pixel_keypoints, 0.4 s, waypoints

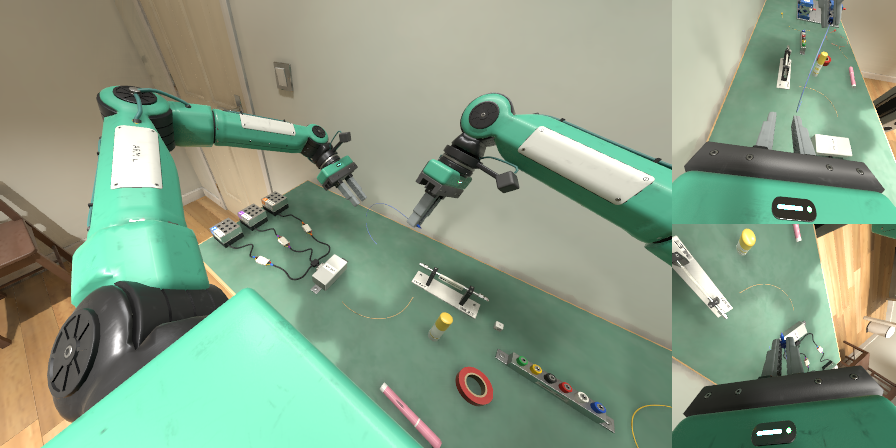R 168 -8 472, -41 78 47, -73 2 -68, 8. L 64 -70 634, 62 78 0, -65 52 -55, 23. Base. Camera 553, 0 -74 -68

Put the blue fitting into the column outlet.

R588470773569532709567534721 L495412500 B500500500
